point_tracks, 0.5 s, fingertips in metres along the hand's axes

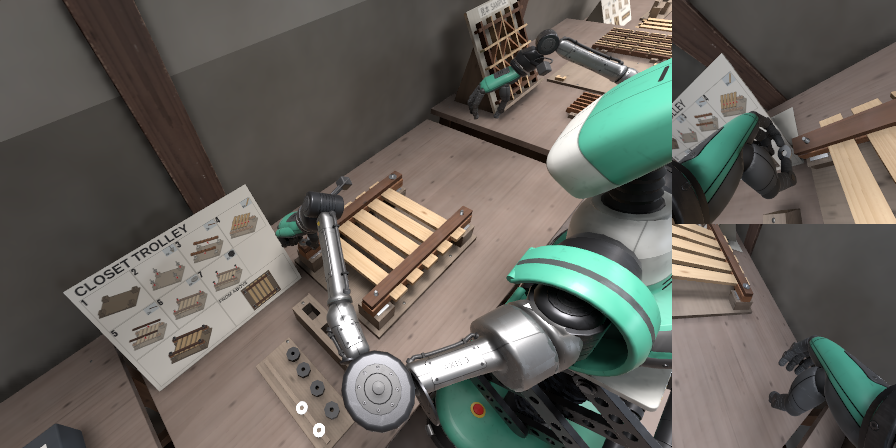R 463 -339 989, 10 68 73, -98 -8 20, 42, tips 15 18 124, 22 76 126, 4 75 125, -13 76 122, -28 78 110. L -82 51 814, 11 68 73, 83 35 -44, 9, tips 17 -29 107, 18 -63 108, 7 -44 68, -10 -41 60, -21 -40 54. Base. Camera 758, -10 -67 -73
0: (495.9, 73.4, 0.901)
1: (496.4, 113.1, 0.982)
2: (474.7, 113.0, 0.995)
3 thumb: (0.015, 0.018, 0.124)
4 index: (0.022, 0.076, 0.126)
5 middle: (0.004, 0.075, 0.125)
6 ring: (-0.013, 0.076, 0.122)
7 little: (-0.028, 0.078, 0.110)
10: (293.1, 209.7, 0.727)
11: (307.1, 245.3, 0.808)
12: (298.1, 241.0, 0.821)
13 thumb: (0.017, -0.029, 0.107)
14 index: (0.018, -0.063, 0.108)
15 middle: (0.007, -0.044, 0.068)
16 ring: (-0.010, -0.041, 0.060)
17 little: (-0.021, -0.040, 0.054)
base: (0.000, 0.000, 0.000)

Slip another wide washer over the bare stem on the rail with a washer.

0: (496.1, 73.4, 0.901)
1: (496.6, 113.1, 0.982)
2: (474.8, 113.0, 0.995)
3 thumb: (0.015, 0.017, 0.125)
10: (296.7, 197.7, 0.747)
11: (309.1, 233.4, 0.829)
12: (301.6, 229.3, 0.841)
13 thumb: (0.017, -0.031, 0.106)
14 index: (0.018, -0.060, 0.107)
16 ring: (-0.011, -0.042, 0.059)
17 little: (-0.021, -0.040, 0.055)
